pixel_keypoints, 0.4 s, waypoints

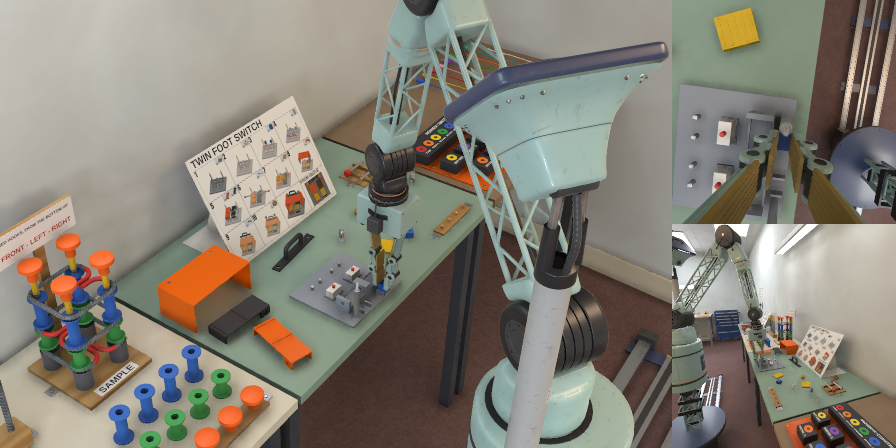R 114 127 2179, -1 80 60, 81 36 -46, 17. Base. Camera 1443, 1 -81 -59

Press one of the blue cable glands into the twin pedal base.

R549522503543579500550583504 B500500500
